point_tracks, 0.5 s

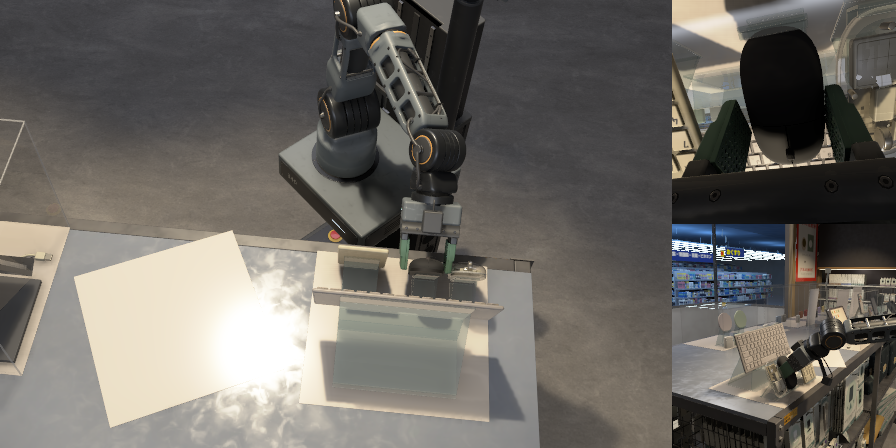R 150 65 1376, -9 98 15, 100 9 -2, 62. Camera 1251, 3 -56 -83
0: (432.2, 190.6, 1.357)
1: (400.2, 259.5, 1.376)
2: (449.2, 263.9, 1.375)

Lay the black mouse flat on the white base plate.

0: (430.9, 193.0, 1.379)
1: (401.5, 261.0, 1.398)
2: (445.6, 264.9, 1.397)
